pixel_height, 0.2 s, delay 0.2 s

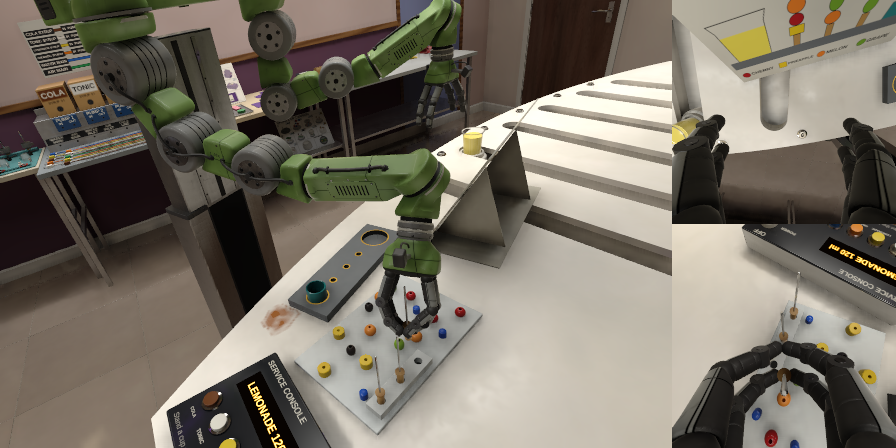R 48 498 452, -21 84 -50, -92 1 39, 0, tips 18 -9 144, 18 5 143, -18 11 146, -18 -12 146. L 258 354 1103, 0 100 0, -79 0 -62, 126, tips 18 74 147, 18 -74 147, -18 -74 147, -18 74 147. Base. Camera 595, -7 52 85, 99 14 0

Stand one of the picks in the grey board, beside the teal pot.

R370294101501501501500t500508496i500488493m500481490r500519490 L440113241500500500500 B500500500
